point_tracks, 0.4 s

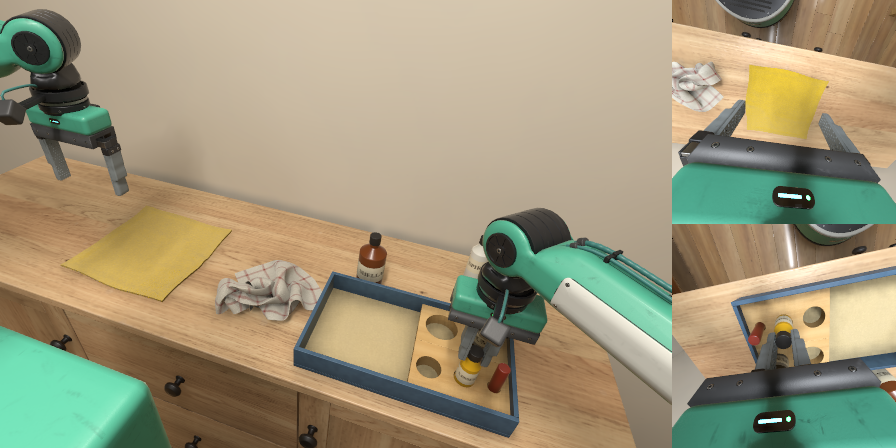R 205 190 567, -7 81 58, -95 -24 22, 21. L -405 -74 634, -7 81 58, -95 -23 22, 110. Base. Camera 561, 7 -81 -58
0: (500.1, 294.8, 0.497)
1: (488.3, 356.6, 0.562)
2: (459.9, 347.9, 0.571)
10: (65.0, 106.2, 0.565)
11: (58.6, 170.0, 0.649)
12: (122.2, 186.5, 0.620)
base: (0.000, 0.000, 0.000)

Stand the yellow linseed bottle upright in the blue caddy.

0: (499.5, 294.9, 0.498)
1: (495.8, 359.0, 0.560)
2: (451.5, 345.5, 0.574)
10: (64.7, 105.9, 0.565)
11: (58.5, 169.8, 0.649)
12: (122.1, 186.3, 0.620)
